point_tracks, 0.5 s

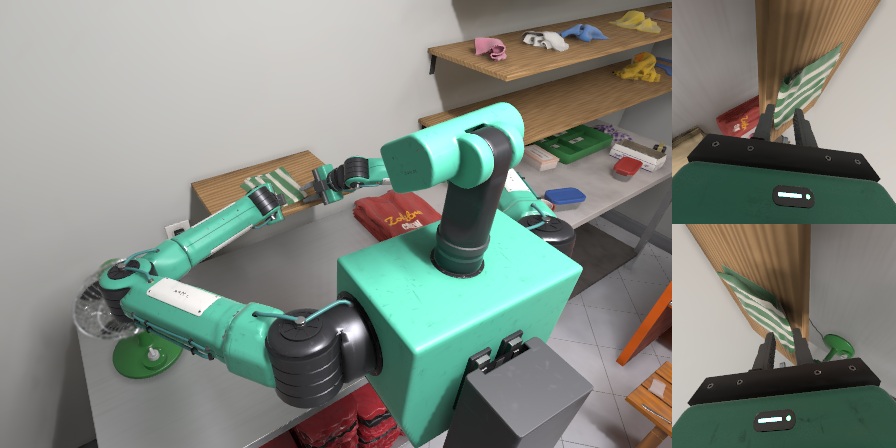R -95 -94 1321, -73 25 63, 34 94 2, 26. L -185 -59 1275, 1 -4 100, -34 -94 -3, 29. Base. Camera 1974, 1 -79 -61
0: (332.8, 181.1, 1.245)
1: (302.3, 186.1, 1.320)
2: (307.3, 200.0, 1.321)
10: (266.9, 203.0, 1.155)
11: (271.1, 195.7, 1.274)
12: (276.6, 210.9, 1.275)
base: (0.000, 0.000, 0.000)

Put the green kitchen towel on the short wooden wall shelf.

0: (336.2, 174.1, 1.212)
1: (305.2, 181.5, 1.288)
2: (311.1, 196.4, 1.287)
10: (268.8, 196.0, 1.121)
11: (273.5, 191.4, 1.241)
12: (279.5, 206.8, 1.240)
